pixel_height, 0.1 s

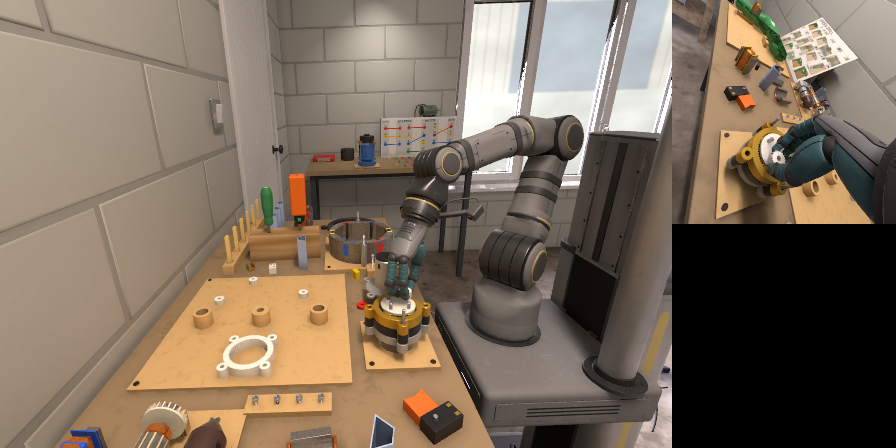R 107 289 488, 0 100 0, -69 0 -72, 12, tips 13 27 104, 21 51 106, 6 52 105. Base. Camera 383, -1 33 94, 100 3 0

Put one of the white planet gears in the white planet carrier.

R404290091500500500488t502513496i498494498m500493497 B500500500
